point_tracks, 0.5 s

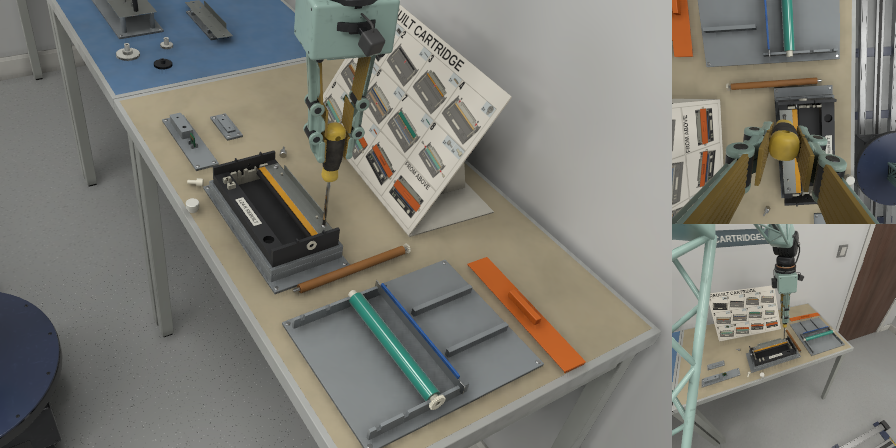R -5 -125 1042, -8 75 66, -94 16 -30, 30. Base. Camera 818, 8 -75 -66
0: (338.9, 71.3, 0.962)
1: (347.4, 139.4, 1.049)
2: (316.3, 143.5, 1.034)
base: (0.000, 0.000, 0.000)

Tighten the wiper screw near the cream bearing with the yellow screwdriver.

0: (338.1, 74.8, 0.965)
1: (343.2, 149.2, 1.038)
2: (319.6, 140.2, 1.050)
